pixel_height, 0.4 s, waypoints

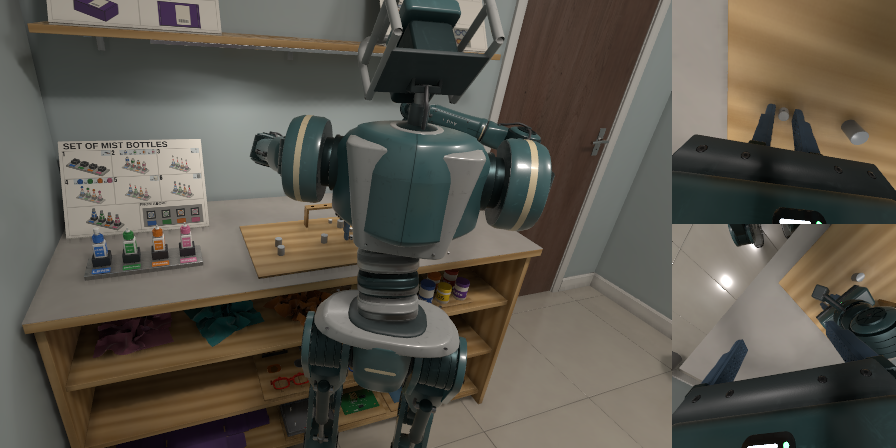R 229 407 1161, 0 100 0, -99 0 17, 110. L 101 643 1215, 0 100 -1, -93 0 -37, 25. Base. Camera 663, 3 44 90, 100 -8 0

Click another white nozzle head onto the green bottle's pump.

R400177256 L350235020500500500475 B500500500
